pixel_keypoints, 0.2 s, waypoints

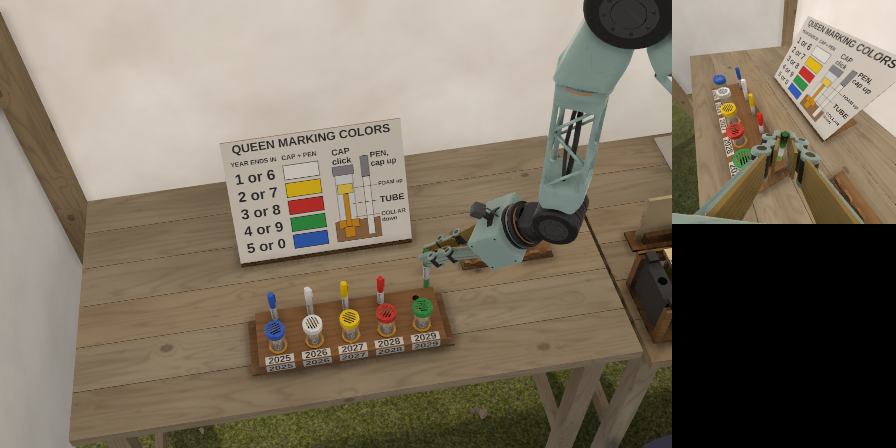R 206 64 1687, -58 25 78, 44 -71 55, 13. Base. Camera 1540, -6 -63 -77

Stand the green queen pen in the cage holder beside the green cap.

R629538502585563500589549498 B500500500
